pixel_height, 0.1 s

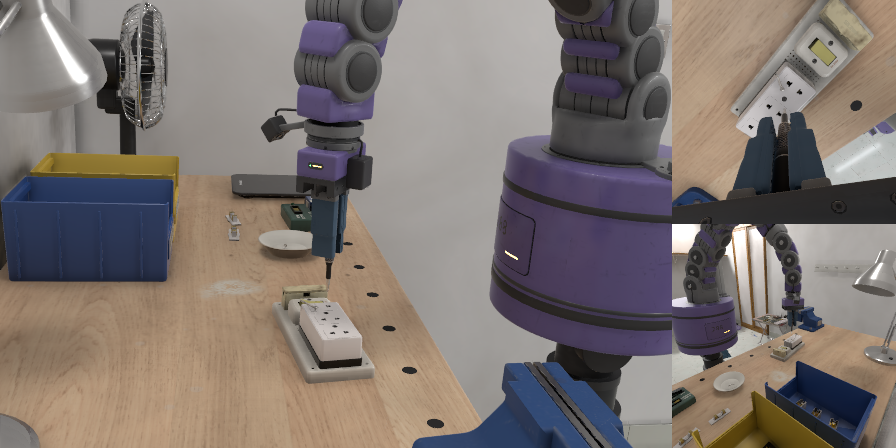R 8 300 888, 0 100 0, 39 0 92, 14. Base. Camera 443, 2 29 96, 100 -6 0

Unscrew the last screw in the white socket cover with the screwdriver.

R327244143500500500491 B500500500
